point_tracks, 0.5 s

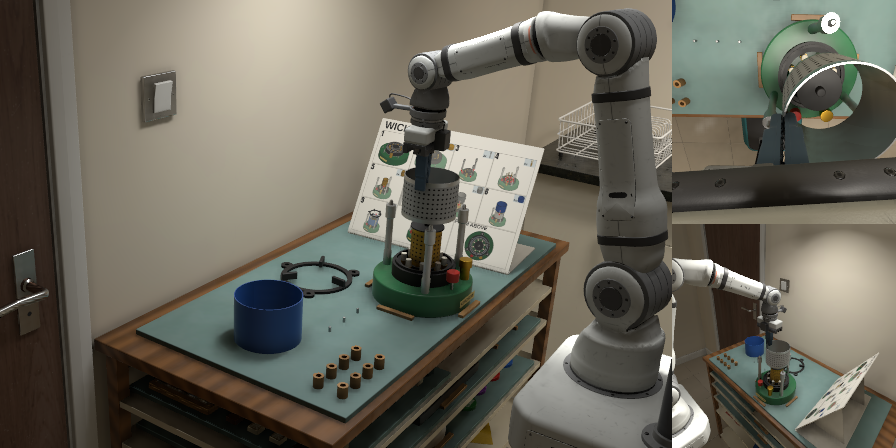R 168 -79 1694, -5 93 37, 47 -30 83, 2. Base. Camera 815, 5 -93 -36
0: (425.9, 123.5, 1.650)
1: (418.4, 184.3, 1.685)
2: (422.7, 181.3, 1.703)
base: (0.000, 0.000, 0.000)

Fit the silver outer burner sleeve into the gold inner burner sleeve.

0: (422.6, 156.5, 1.674)
1: (415.6, 215.6, 1.710)
2: (419.5, 212.6, 1.727)
